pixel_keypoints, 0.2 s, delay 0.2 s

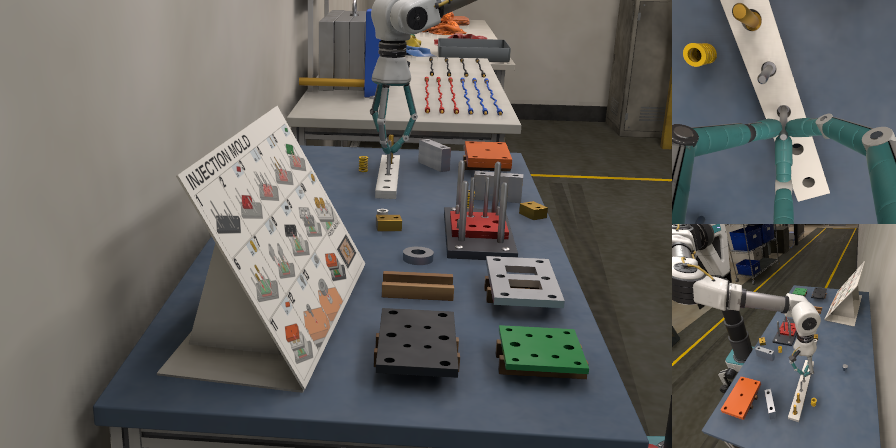R 118 -168 1862, -1 94 33, 59 27 -76, 3, tips 0 -9 199, 7 4 199, -7 3 199. Base. Camera 532, 1 -94 -33

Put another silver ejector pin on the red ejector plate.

R555277489550358488555360490t500508497i490494495m511494495 B500500500
